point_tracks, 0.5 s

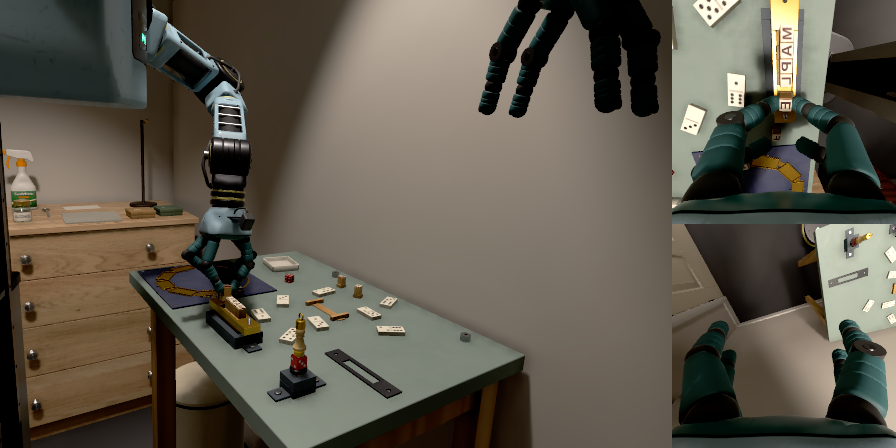R 188 -106 393, -6 98 20, -34 -21 92, 112, tips 19 -66 131, 19 66 131, -19 66 131, -19 -66 131. L -198 104 810, -6 100 3, -80 -3 -60, 8, tips 18 13 132, 19 -10 133, -19 -20 109, -19 20 109. Base. Camera 343, 6 -98 -20
0: (579.0, -55.9, 0.369)
1: (626.5, 94.8, 0.333)
2: (503.0, 101.3, 0.453)
3: (0.019, -0.066, 0.131)
4: (0.019, 0.066, 0.131)
5: (-0.019, 0.066, 0.131)
6: (-0.019, -0.066, 0.131)
10: (226.0, 213.8, 0.807)
11: (214.7, 282.3, 0.802)
12: (229.6, 281.6, 0.819)
13: (0.018, 0.013, 0.132)
14: (0.019, -0.010, 0.133)
15: (-0.019, -0.020, 0.109)
16: (-0.019, 0.020, 0.109)
base: (0.000, 0.000, 0.000)

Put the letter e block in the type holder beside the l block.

0: (578.5, -56.3, 0.369)
1: (626.2, 94.3, 0.332)
2: (502.7, 101.0, 0.453)
10: (229.9, 215.4, 0.808)
11: (217.4, 283.5, 0.801)
12: (228.0, 283.6, 0.813)
13: (0.018, 0.003, 0.128)
14: (0.019, 0.005, 0.126)
15: (-0.019, -0.020, 0.110)
16: (-0.019, 0.020, 0.110)
